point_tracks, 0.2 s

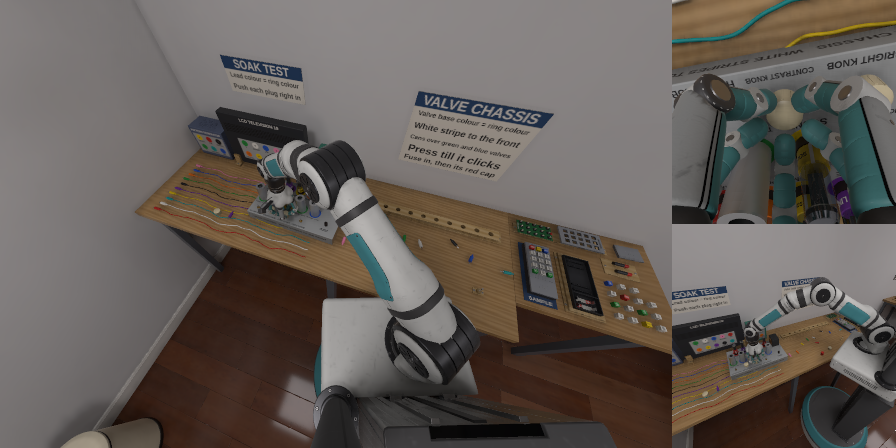R -217 -53 953, 0 54 84, -8 -84 54, 29, tips 0 -23 145, 22 -8 145, 13 19 145, -12 18 146, -20 -7 145. Base. Camera 857, 0 -55 -84
0: (278.1, 192.2, 0.852)
1: (283.8, 215.4, 0.940)
2: (284.3, 206.0, 0.966)
3: (0.000, -0.023, 0.145)
4: (0.022, -0.008, 0.145)
5: (0.013, 0.019, 0.145)
6: (-0.012, 0.018, 0.146)
7: (-0.020, -0.007, 0.145)
base: (0.000, 0.000, 0.000)

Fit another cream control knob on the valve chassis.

0: (275.5, 184.0, 0.814)
1: (281.7, 209.0, 0.902)
2: (282.3, 199.5, 0.928)
3: (0.000, -0.023, 0.146)
5: (0.014, 0.019, 0.146)
6: (-0.013, 0.019, 0.146)
7: (-0.022, -0.008, 0.146)
